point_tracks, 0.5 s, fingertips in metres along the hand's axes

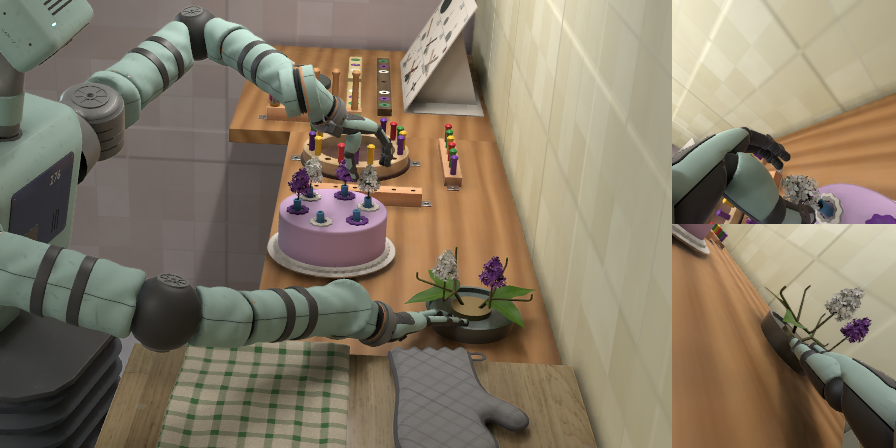R 123 205 1694, 26 79 56, 81 -50 32, 25, tips 47 87 62, 23 120 80, 4 130 84. L 58 -97 1918, 18 87 46, -79 41 -46, 52, tips 13 -7 104, 20 -72 105, 5 -71 106. Base. Camera 857, 4 -91 -41
0: (398.4, 298.8, 1.627)
1: (404.9, 366.4, 1.686)
2: (428.1, 350.5, 1.701)
3 thumb: (0.047, 0.087, 0.062)
4 index: (0.023, 0.120, 0.080)
5 middle: (0.004, 0.130, 0.084)
10: (356.8, 102.0, 1.864)
11: (352.6, 174.6, 1.902)
12: (385.1, 158.4, 1.935)
13 thumb: (0.013, -0.007, 0.104)
14 index: (0.020, -0.072, 0.105)
15 middle: (0.005, -0.071, 0.106)
base: (0.000, 0.000, 0.000)

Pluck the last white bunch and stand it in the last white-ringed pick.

0: (398.4, 299.6, 1.627)
1: (404.6, 367.0, 1.687)
2: (427.2, 351.8, 1.701)
4 index: (0.023, 0.121, 0.081)
5 middle: (0.004, 0.126, 0.088)
10: (376.7, 105.2, 1.778)
11: (371.2, 180.4, 1.820)
12: (411.1, 166.2, 1.837)
15 middle: (0.005, -0.072, 0.106)
